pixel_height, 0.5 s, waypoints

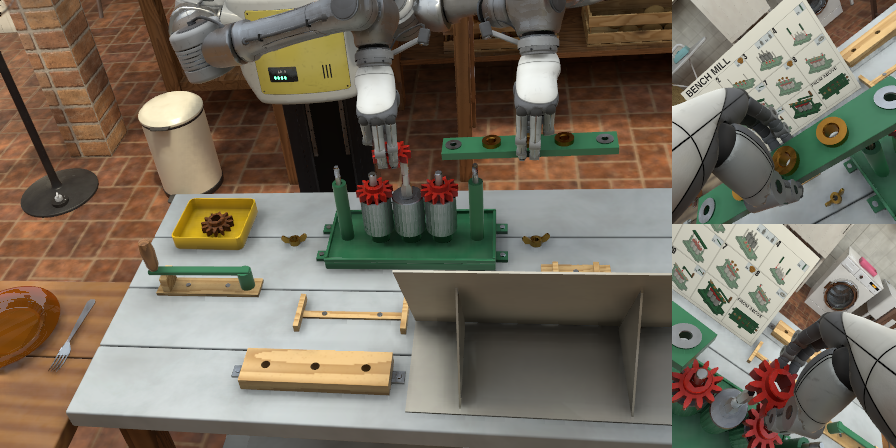R -14 775 1136, 0 100 1, -11 1 -99, 47, tips 13 17 134, 25 81 135, 8 80 135, -11 47 60. L 223 774 1111, 1 100 1, 16 -1 99, 42, tips 14 -21 134, 27 -79 136, 7 -79 135, -11 -47 60. Camera 1006, -9 63 77, 99 14 0

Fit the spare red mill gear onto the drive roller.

R399147228500496499485t501526494i499487498m498487496r500499500 L527140235500500500485t501458485i496523494m499521492r500500500
